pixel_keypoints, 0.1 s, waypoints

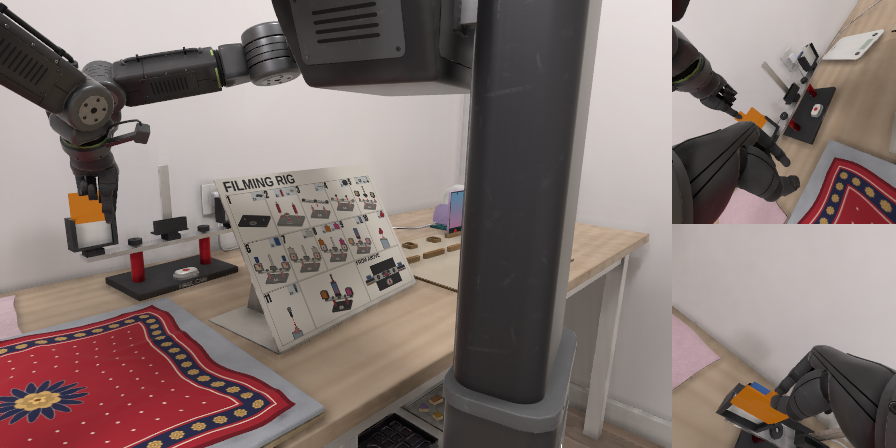R -481 -81 865, -6 97 22, -65 -21 73, 0, tips 13 31 104, 14 42 105, 5 37 55, -8 35 49, -18 34 45. L -365 -16 722, -1 98 22, 33 21 -92, 6, tips 13 -26 104, 13 -53 105, 6 -37 62, -9 -34 55, -19 -34 49. Base. Camera 356, 1 -98 -22

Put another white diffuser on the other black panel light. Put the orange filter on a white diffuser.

R248346499254441500252439500t502508498i501495498m500500500r500500500l500500500 L267372500274487497276482503t500501500i500500500m500500500r500500500l500500499 B500500500
